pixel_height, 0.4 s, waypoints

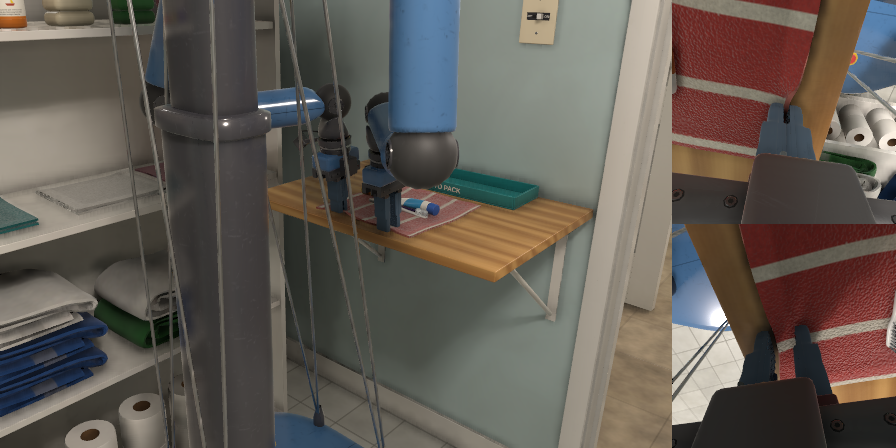R 109 432 1171, 7 100 6, 70 -9 71, 20. L 10 429 1262, 7 100 7, -70 10 -71, 3. Base. Camera 447, 0 35 94, 100 -1 0

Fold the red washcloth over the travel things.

R387222013500500501481 L337206014499500501497 B499500500
